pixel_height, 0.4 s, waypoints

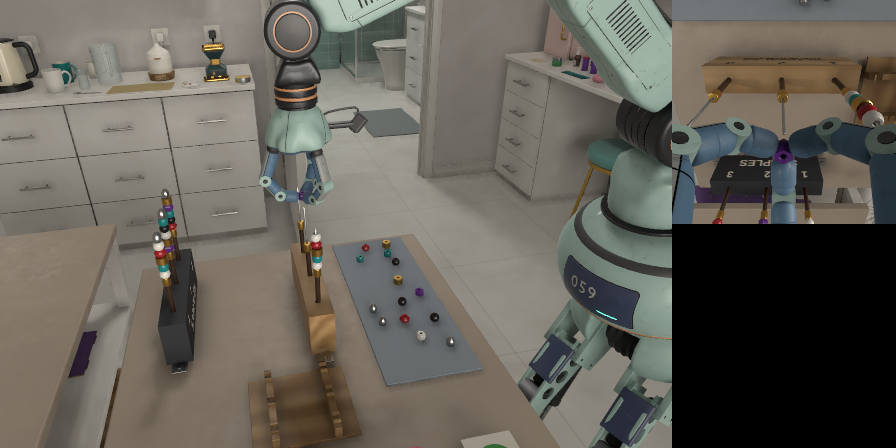R -61 349 717, 0 100 0, -31 0 -95, 10, tips 0 -13 131, 11 6 131, -11 6 131. Base. Camera 562, -1 48 88, 100 3 0

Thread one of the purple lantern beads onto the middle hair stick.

R302205202500500500490t500504498i494497496m507497496
